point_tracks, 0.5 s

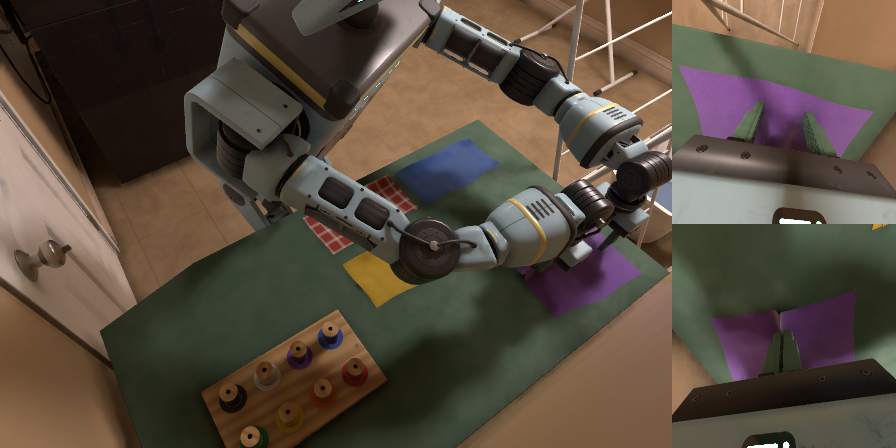R 433 89 936, 1 58 82, -53 -69 49, 2. L 588 25 1002, 0 59 81, 51 70 -50, 54. Base. Camera 1645, 0 -58 -81
0: (561.1, 233.0, 0.838)
1: (541.7, 268.3, 0.930)
2: (533.9, 260.7, 0.941)
10: (619.4, 201.2, 0.905)
11: (605.1, 245.8, 0.984)
12: (578.9, 222.8, 1.021)
base: (0.000, 0.000, 0.000)

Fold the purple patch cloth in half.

0: (561.1, 233.1, 0.838)
1: (541.4, 268.1, 0.931)
2: (534.1, 261.0, 0.941)
10: (617.5, 203.4, 0.911)
11: (603.5, 247.6, 0.989)
12: (577.6, 224.7, 1.027)
